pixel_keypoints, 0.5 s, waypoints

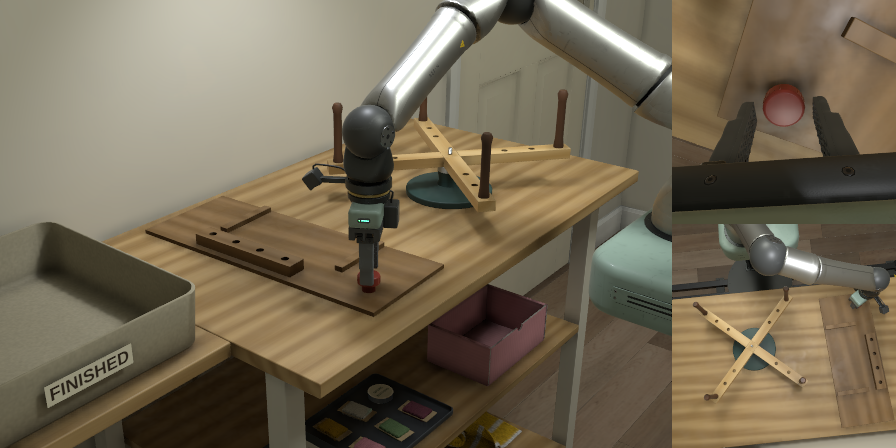R 51 69 1409, 2 91 41, 16 -41 90, 47. Base. Camera 687, -2 -91 -41

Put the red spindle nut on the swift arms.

R532471504528592502535561505 B500500500
